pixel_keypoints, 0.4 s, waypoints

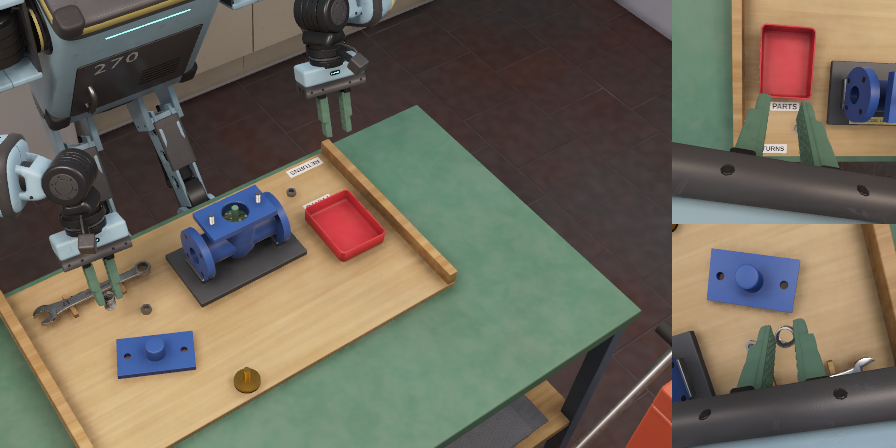R -365 111 1500, 16 87 46, -86 35 -38, 19. L 1 -170 1640, 12 87 48, -90 30 -31, 26. Base. Camera 1341, 5 -65 -75

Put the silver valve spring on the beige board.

R228558508255649505236658508 L491255500 B500500500
